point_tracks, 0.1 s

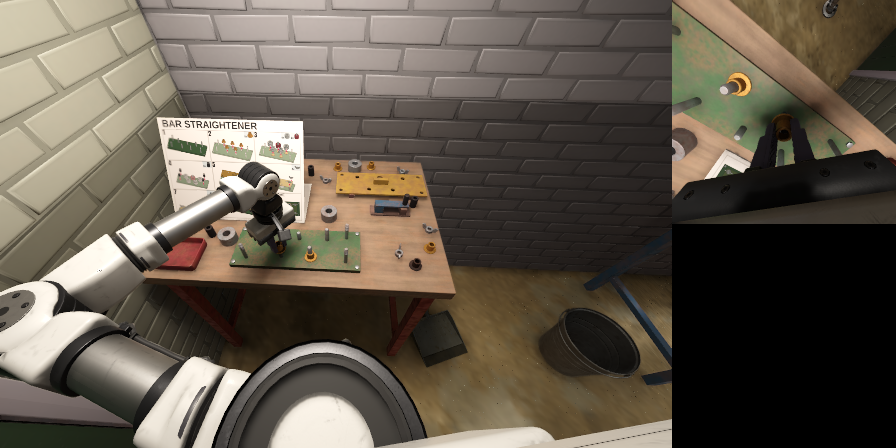R -156 58 686, 0 65 76, -68 56 -47, 20. Base. Camera 627, 0 -65 -76
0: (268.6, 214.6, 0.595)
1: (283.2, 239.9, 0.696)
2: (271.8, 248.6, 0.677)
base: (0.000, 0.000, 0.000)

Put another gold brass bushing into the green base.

0: (268.9, 215.7, 0.598)
1: (280.7, 242.8, 0.694)
2: (274.9, 247.3, 0.685)
